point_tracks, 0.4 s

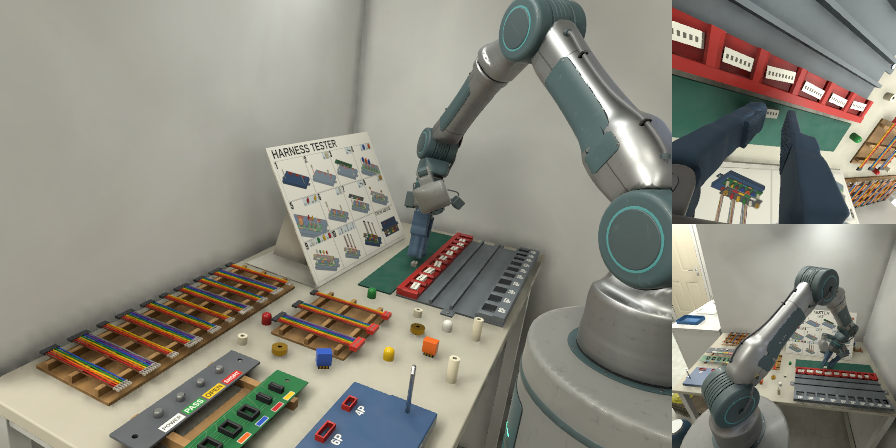R 183 65 1213, -20 98 1, -35 -6 -94, 23. Base. Camera 466, 8 -95 -31
0: (425.0, 200.1, 1.213)
1: (416.4, 251.5, 1.234)
2: (412.6, 251.2, 1.193)
base: (0.000, 0.000, 0.000)

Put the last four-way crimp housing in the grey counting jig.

0: (423.6, 207.5, 1.219)
1: (415.1, 258.5, 1.240)
2: (411.1, 258.5, 1.199)
